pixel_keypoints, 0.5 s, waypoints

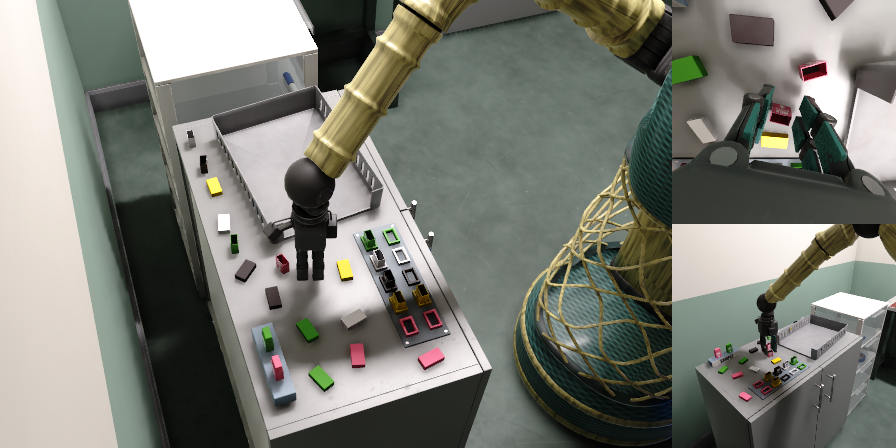R -50 75 1514, -2 63 78, -4 -78 63, 36. Base. Camera 1264, 2 -63 -78

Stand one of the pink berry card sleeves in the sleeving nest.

R473500502474572505473545499 B500500500
